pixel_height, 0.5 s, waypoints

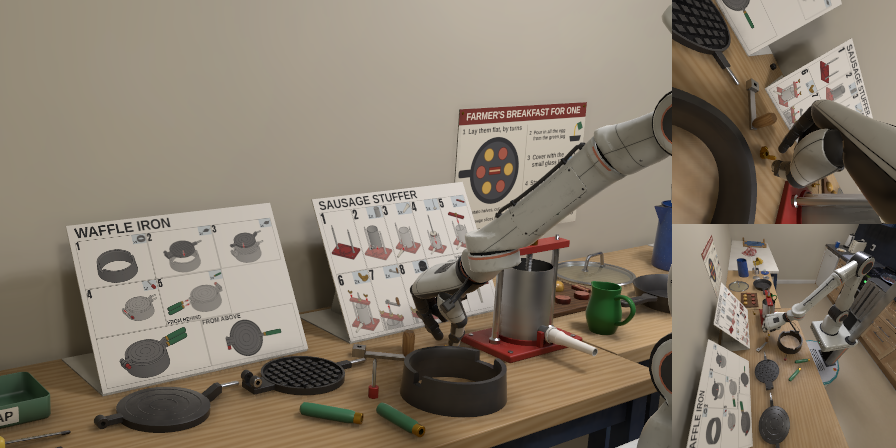R 235 647 1775, 23 90 37, -68 -12 72, 6, tips 21 47 177, 22 85 178, 9 62 105, -14 57 94, -31 55 85. Base. Camera 691, 1 24 97, 100 -4 0

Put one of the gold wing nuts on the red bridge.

R444344025501500499501t500500500i499501500m500500500r500500500l500500500 B500500500
